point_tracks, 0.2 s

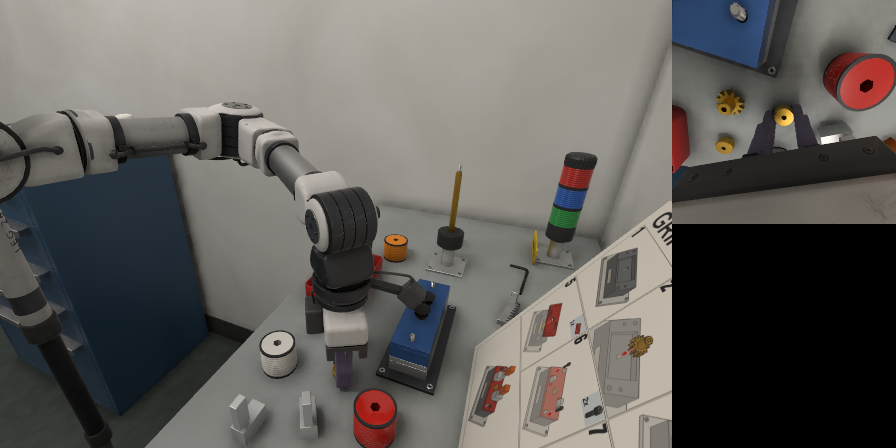R 8 196 487, 1 90 44, 9 44 -89, 25. Base. Camera 409, -2 -90 -44
0: (340.7, 295.6, 0.434)
1: (339.5, 354.1, 0.507)
2: (343.0, 380.3, 0.468)
base: (0.000, 0.000, 0.000)

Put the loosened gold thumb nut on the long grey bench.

0: (340.5, 297.6, 0.436)
1: (340.3, 362.4, 0.498)
2: (342.0, 374.3, 0.480)
